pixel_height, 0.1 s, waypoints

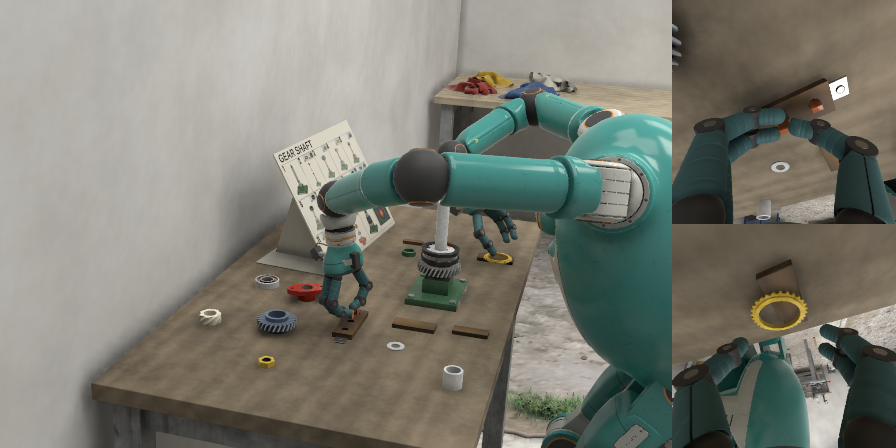R 412 714 2023, 52 82 -26, 56 -9 82, 79, tips 0 -49 145, 12 47 146, -12 47 146. L 51 741 1649, 14 99 -5, 72 -7 69, 5, tips 0 13 129, 12 -7 130, -12 -11 131. Camera 766, 1 32 95, 100 -3 0

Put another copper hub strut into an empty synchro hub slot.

R500241053500500500501t500500500i500500500m500500500 L358294055500500500495t500498499i500500500m500503499
